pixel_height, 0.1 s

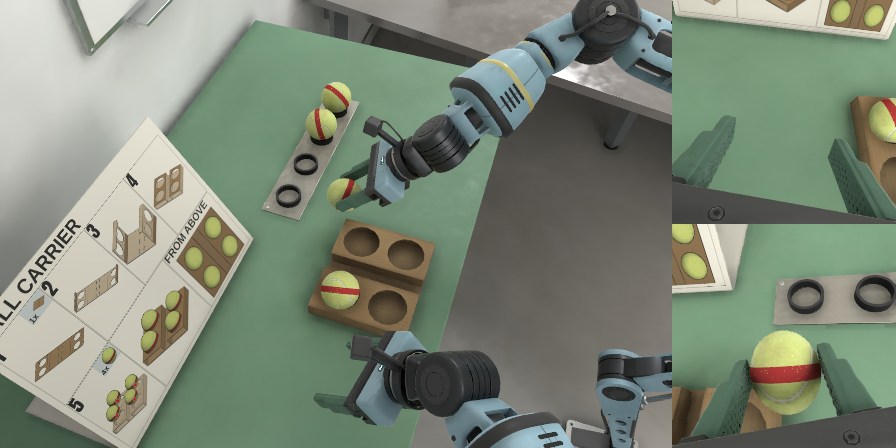R 14 818 685, -72 69 10, 13 -1 99, 55. L 2 773 320, -62 71 34, 50 2 87, 79. Base. Camera 904, 0 80 60, 100 1 0

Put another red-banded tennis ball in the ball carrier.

R358209083500491498499 L340372131 B500500500
